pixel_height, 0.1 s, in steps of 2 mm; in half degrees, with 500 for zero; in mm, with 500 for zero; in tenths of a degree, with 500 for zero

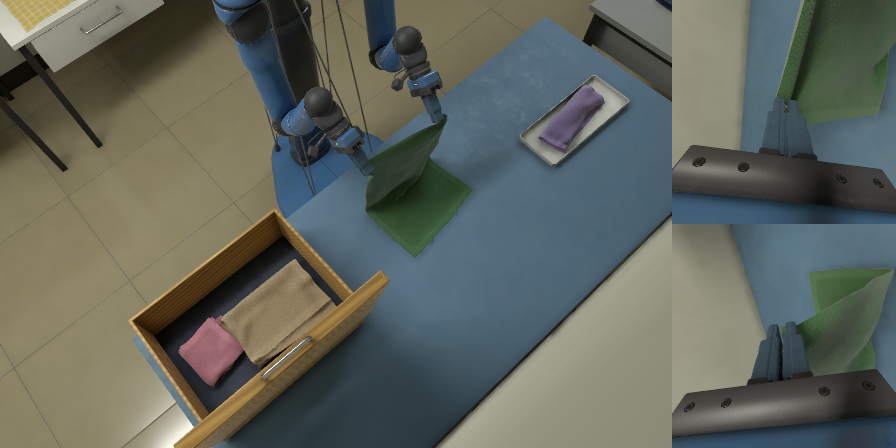R -8 1324 794, 53 66 -53, -42 75 51, 7. L 191 1323 956, 36 64 -67, -42 76 50, 3. Base. Camera 2425, -6 90 43, 100 7 0

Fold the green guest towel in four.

R360171529507501506499 L429120529508500506497 B500500500
